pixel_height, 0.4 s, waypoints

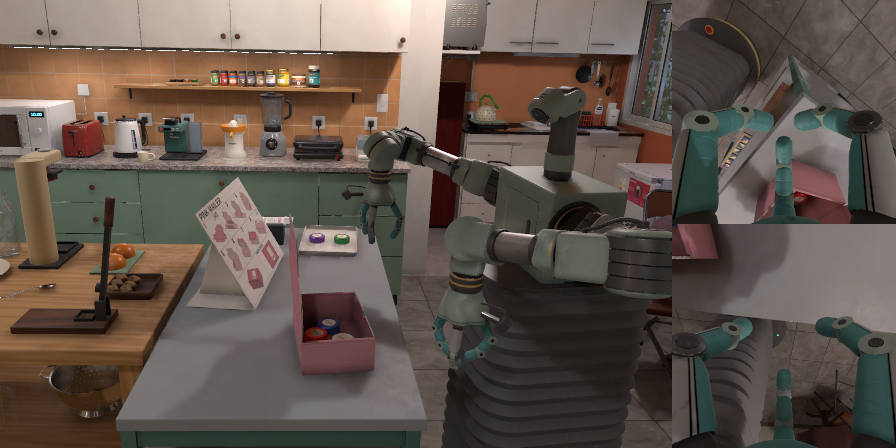R 124 503 1456, 0 100 0, 37 0 93, 73, tips 0 -45 146, 39 22 146, -39 22 146. L 240 563 914, 0 100 0, -40 0 -92, 23, tips 0 20 133, 17 -10 133, -17 -10 133. Base. Camera 693, 1 31 95, 100 -2 0

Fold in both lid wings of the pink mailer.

R376241166500501500501t500501500i500500500 L455370106501500500501t500502501i501500500m501501499 B500499500
